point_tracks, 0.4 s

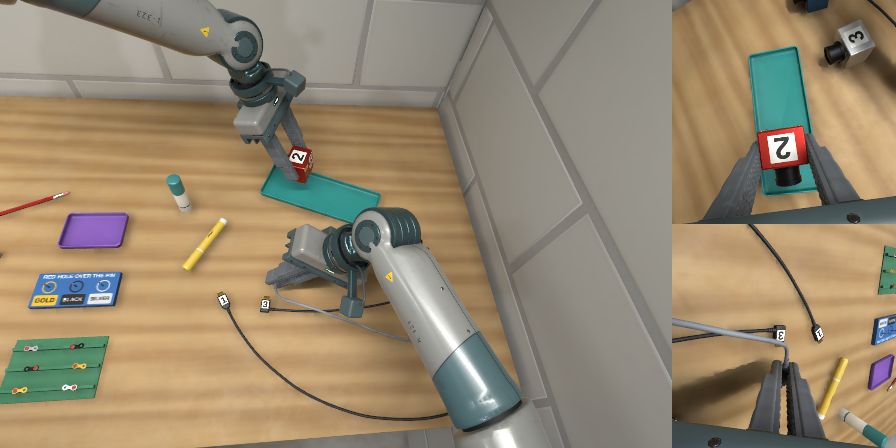R -106 97 652, -66 32 68, -74 -43 -52, 7. L -78 -121 725, 27 53 80, -31 84 -45, 49. Camera 660, 10 -51 -85
0: (318.0, 260.7, 0.570)
1: (281.7, 280.4, 0.659)
2: (269.1, 275.0, 0.645)
10: (270.5, 115.0, 0.628)
11: (289.2, 175.2, 0.709)
12: (301.7, 148.4, 0.740)

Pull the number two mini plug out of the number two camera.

0: (312.3, 262.6, 0.585)
1: (280.4, 282.2, 0.676)
2: (270.9, 278.6, 0.667)
10: (278.9, 133.4, 0.677)
11: (294.5, 185.2, 0.763)
12: (297.3, 163.0, 0.793)
